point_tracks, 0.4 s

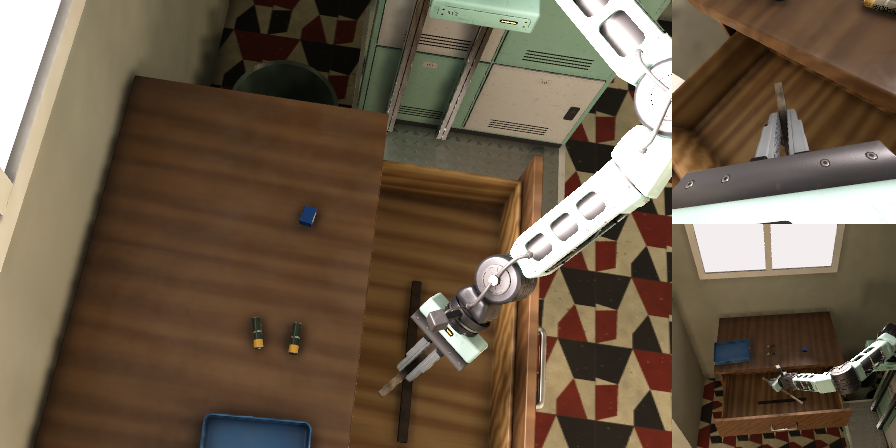R 118 231 1241, -60 68 43, -65 -72 24, 11. Camera 1946, 8 -38 -92
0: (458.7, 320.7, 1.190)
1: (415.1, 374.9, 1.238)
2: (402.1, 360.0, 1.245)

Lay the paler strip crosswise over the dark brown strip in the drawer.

0: (456.6, 322.2, 1.202)
1: (411.4, 373.3, 1.251)
2: (403.1, 363.8, 1.256)
